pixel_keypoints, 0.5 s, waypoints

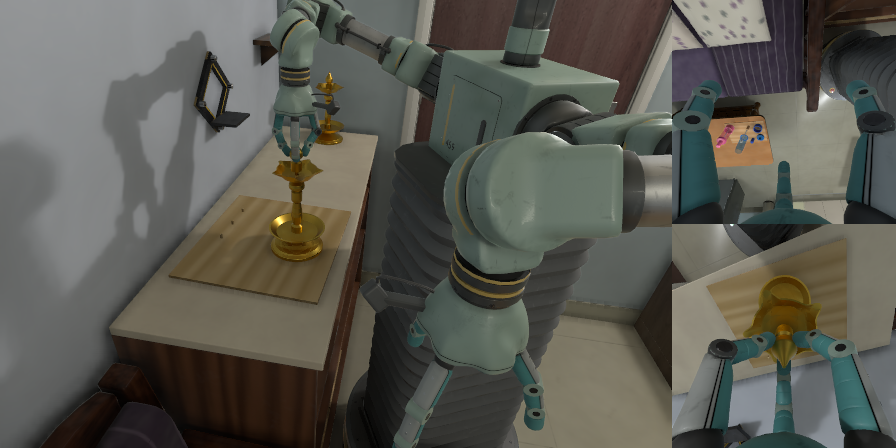R -88 -160 923, -4 84 53, -85 25 -47, 24, tips 0 -19 146, 17 10 146, -17 10 146. L 117 177 426, -4 84 54, -27 -53 81, 142, tips 0 82 147, 71 -41 147, -71 -41 147. Base. Camera 624, 5 -84 -53

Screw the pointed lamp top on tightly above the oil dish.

R459316504465394500454398508t500514493i479490489m520489488 L639628499579669499658867499 B500500500
